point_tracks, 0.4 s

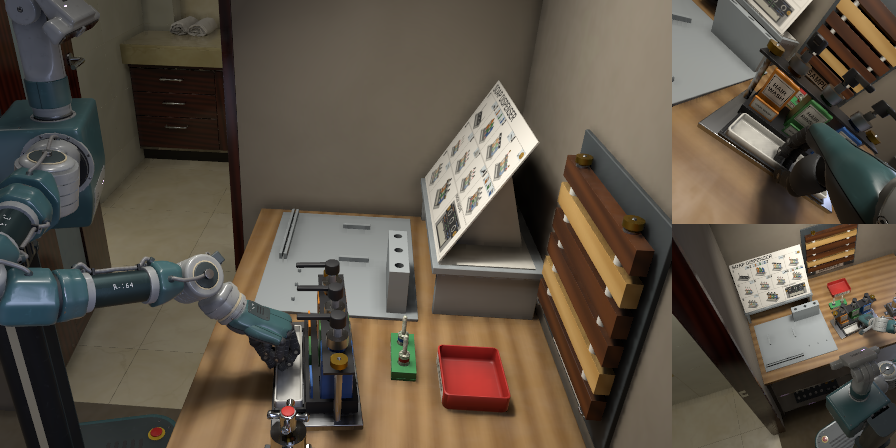R -106 241 1068, 8 88 47, 99 -10 3, 3, tips 15 39 124, 25 57 125, 6 56 126, -10 43 56, -22 41 51. Base. Camera 750, 2 -88 -47
0: (266.0, 304.1, 1.012)
1: (268.6, 360.5, 1.068)
2: (281.4, 359.0, 1.068)
3: (0.015, 0.039, 0.124)
4: (0.025, 0.057, 0.125)
5: (0.006, 0.056, 0.126)
6: (-0.010, 0.043, 0.056)
7: (-0.022, 0.041, 0.051)
base: (0.000, 0.000, 0.000)

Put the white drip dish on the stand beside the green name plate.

0: (266.0, 304.1, 1.012)
1: (264.8, 360.9, 1.067)
2: (285.3, 358.6, 1.068)
3: (0.015, 0.031, 0.124)
4: (0.024, 0.063, 0.125)
5: (0.006, 0.062, 0.125)
6: (-0.010, 0.041, 0.061)
7: (-0.021, 0.039, 0.056)
